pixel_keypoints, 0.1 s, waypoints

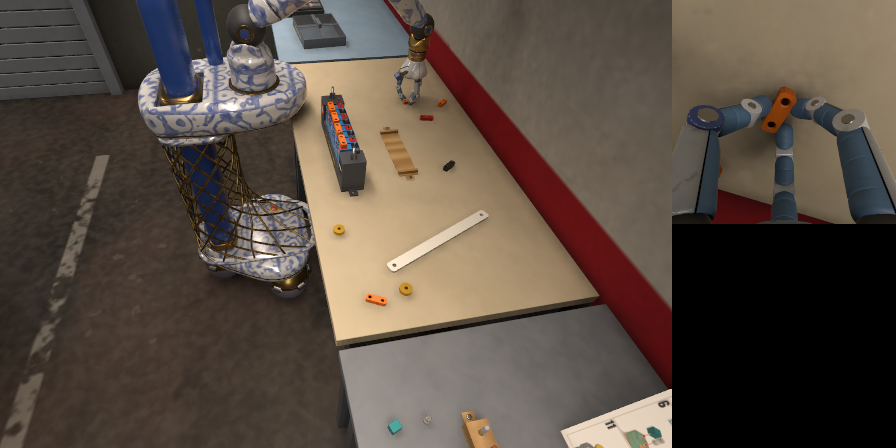R 264 -457 1402, -3 66 75, -26 -73 63, 21, tips 0 -21 147, 13 8 147, -16 10 147. Base. Camera 1607, 3 -66 -75

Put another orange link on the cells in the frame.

R577260493572311498570306489t500512496i492494495m512493495 B500500500
